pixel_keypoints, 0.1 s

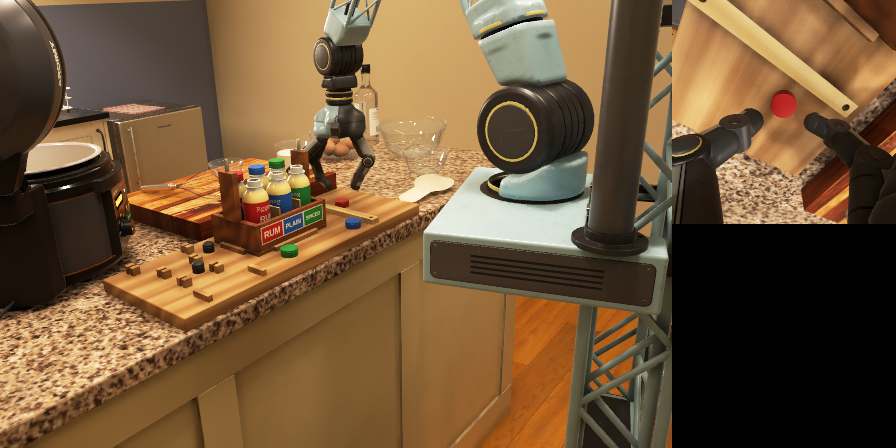R 12 -101 1379, 3 94 35, -99 -3 16, 41, tips 0 -33 176, 30 125 157, 0 31 178, -30 124 157. Camera 470, -5 -94 -34

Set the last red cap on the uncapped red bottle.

R503359501517437501491436501t500500500i500500501m500501500r500500500
